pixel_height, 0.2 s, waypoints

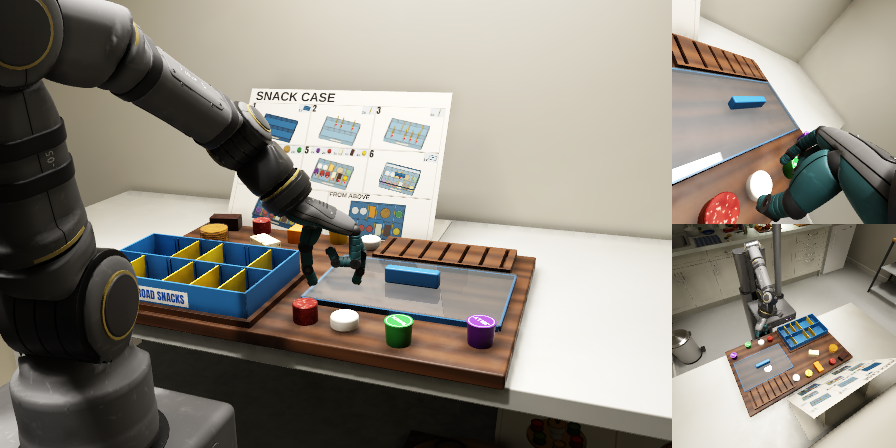R -8 316 755, 1 100 4, 100 -1 0, 28, tips 13 12 105, 13 67 106, 5 37 62. Base. Camera 406, -1 31 95, 100 2 0

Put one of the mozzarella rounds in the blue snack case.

R344290072495493501504t500497500i499502500m500500501
